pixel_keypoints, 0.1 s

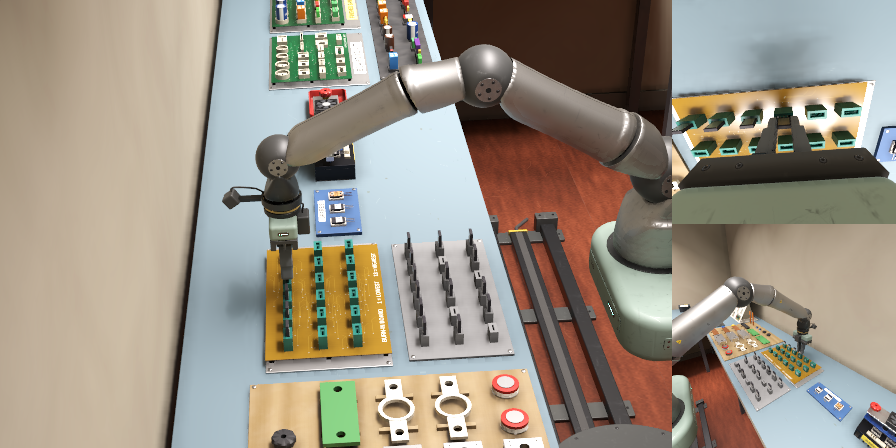R -87 78 1983, 4 84 53, -5 -53 85, 19. Base. Camera 1984, -4 -85 -53

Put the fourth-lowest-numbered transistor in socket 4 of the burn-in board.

R446481501450572505450563497 B500500500
